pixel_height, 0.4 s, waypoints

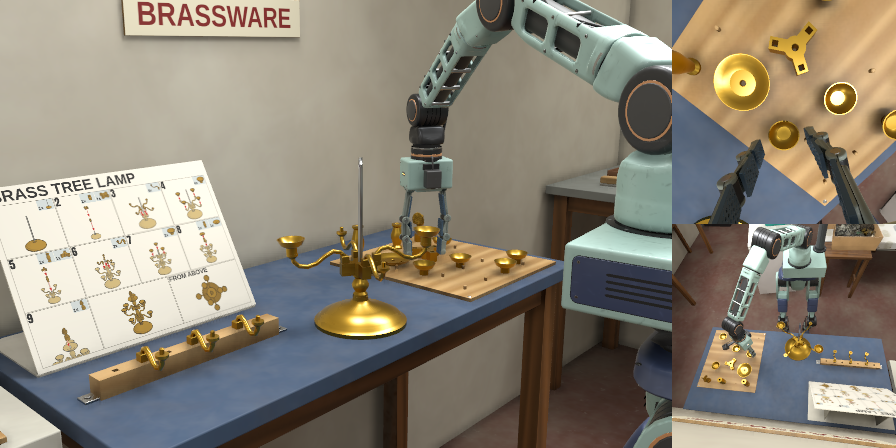R 182 395 1470, 0 100 0, 98 0 21, 60. Base. Camera 460, 0 23 97, 100 1 0

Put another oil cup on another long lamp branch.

R423257036501501500500 B500500500
